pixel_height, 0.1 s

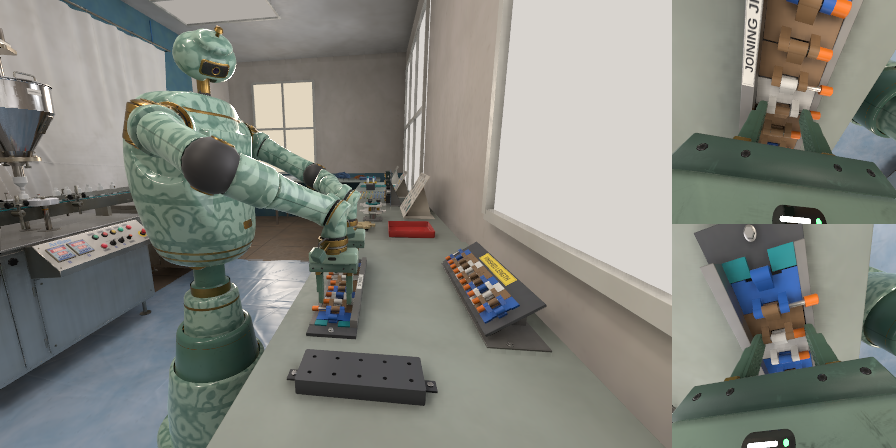R -7 336 703, 1 100 -1, -99 1 15, 56. L 24 333 892, -1 100 0, -99 -1 14, 46. Base. Camera 365, 0 21 98, 100 2 0

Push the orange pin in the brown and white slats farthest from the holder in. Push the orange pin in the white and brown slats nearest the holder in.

R335298026500500500490 L345270024500500498499 B500500500
